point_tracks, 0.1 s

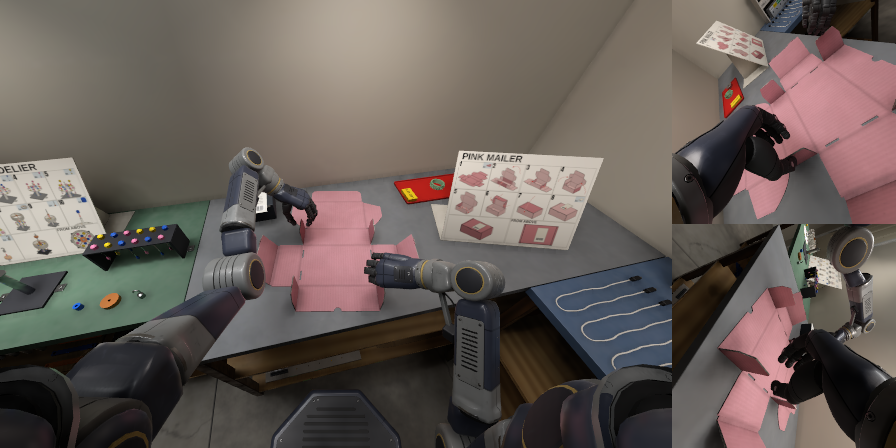R 125 132 587, -2 12 99, -100 -3 -2, 30, tips 15 25 125, 21 69 125, 4 70 126, -13 70 122, -28 72 109. L -113 -7 725, 4 68 73, -100 2 3, 30, tips 15 -25 124, 21 -69 125, 4 -69 125, -12 -70 122, -28 -72 109. Base. Head 0 47. Camera 1423, 0 -68 -73
0: (396.0, 279.5, 0.468)
1: (392.0, 273.6, 0.588)
2: (373.0, 273.1, 0.587)
3: (0.015, 0.025, 0.125)
4: (0.021, 0.069, 0.125)
5: (0.004, 0.070, 0.126)
6: (-0.013, 0.070, 0.122)
7: (-0.028, 0.072, 0.109)
10: (293.7, 192.1, 0.637)
11: (292.4, 221.1, 0.726)
12: (307.7, 220.8, 0.725)
13: (0.015, -0.025, 0.124)
14: (0.021, -0.069, 0.125)
15: (0.004, -0.069, 0.125)
16: (-0.012, -0.070, 0.122)
17: (-0.028, -0.072, 0.109)
base: (0.000, 0.000, 0.000)
head: (0.000, 0.820)

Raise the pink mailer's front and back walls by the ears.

0: (396.5, 281.0, 0.473)
1: (391.4, 274.8, 0.593)
2: (373.5, 274.4, 0.591)
3: (0.015, 0.028, 0.125)
4: (0.021, 0.069, 0.126)
5: (0.004, 0.069, 0.126)
6: (-0.013, 0.067, 0.122)
7: (-0.028, 0.069, 0.109)
10: (292.9, 193.5, 0.640)
11: (292.7, 222.4, 0.729)
12: (307.4, 221.9, 0.727)
13: (0.015, -0.027, 0.124)
14: (0.021, -0.068, 0.125)
16: (-0.012, -0.067, 0.122)
17: (-0.028, -0.069, 0.109)
head: (-0.002, 0.820)
